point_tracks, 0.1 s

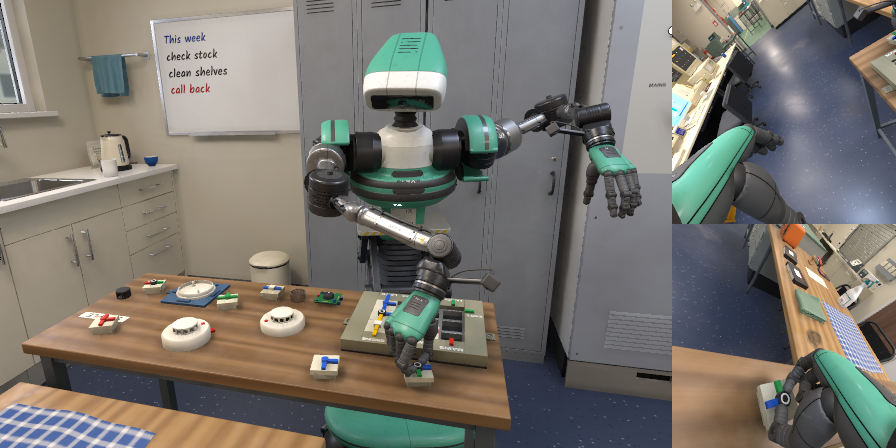R 141 262 770, 1 97 26, -71 19 -68, 7, tips 18 30 106, 18 59 108, 6 44 67, -9 40 60, -21 39 54. L 606 -42 987, 4 96 27, 1 -27 96, 96, tips 15 12 123, 21 -106 124, 4 -106 125, -13 -107 122, -28 -104 102. Base. Camera 1287, -3 -96 -28
0: (416.4, 308.7, 0.739)
1: (418.3, 367.0, 0.779)
2: (409.6, 373.3, 0.761)
3: (0.018, 0.030, 0.106)
4: (0.018, 0.059, 0.108)
5: (0.006, 0.044, 0.067)
6: (-0.009, 0.040, 0.060)
7: (-0.021, 0.039, 0.054)
10: (606.9, 151.8, 0.954)
11: (586.1, 199.0, 1.042)
12: (615.7, 210.9, 0.931)
13: (0.015, 0.012, 0.123)
14: (0.021, -0.106, 0.124)
15: (0.004, -0.106, 0.125)
16: (-0.013, -0.107, 0.122)
17: (-0.028, -0.104, 0.102)
base: (0.000, 0.000, 0.000)

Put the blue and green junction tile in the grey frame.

0: (416.6, 301.4, 0.735)
1: (417.4, 361.1, 0.773)
2: (410.9, 365.8, 0.760)
3: (0.017, 0.033, 0.104)
4: (0.019, 0.053, 0.105)
5: (0.006, 0.044, 0.064)
6: (-0.010, 0.040, 0.058)
7: (-0.021, 0.040, 0.052)
10: (606.9, 151.9, 0.953)
11: (586.1, 199.1, 1.042)
12: (615.7, 211.0, 0.930)
